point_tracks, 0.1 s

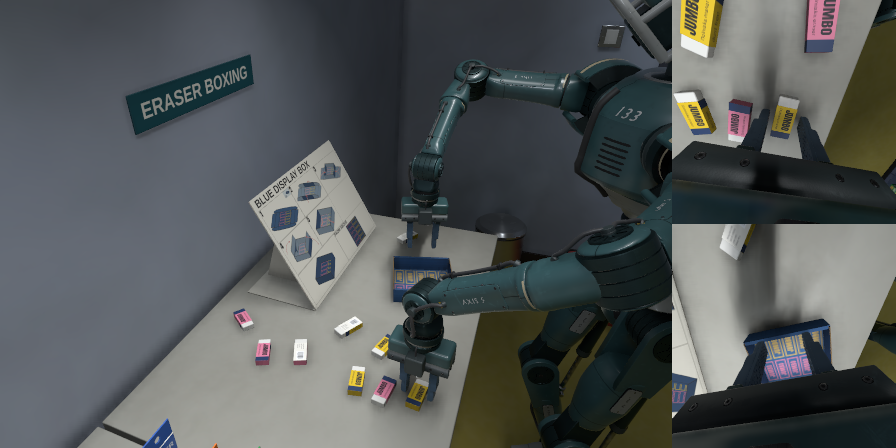R 221 47 1200, 3 87 49, 100 2 -10, 50. L 154 307 870, 3 87 49, 89 21 -41, 40. Base. Camera 728, -3 -87 -50
0: (423.8, 199.9, 1.140)
1: (407.1, 241.0, 1.203)
2: (434.5, 241.7, 1.196)
10: (421.3, 339.4, 0.810)
11: (432.9, 392.9, 0.857)
12: (402.2, 381.7, 0.882)
base: (0.000, 0.000, 0.000)

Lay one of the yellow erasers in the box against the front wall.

0: (423.8, 199.8, 1.141)
1: (407.2, 241.0, 1.203)
2: (434.5, 241.7, 1.197)
10: (421.4, 341.7, 0.813)
11: (432.7, 395.1, 0.860)
12: (402.1, 383.7, 0.884)
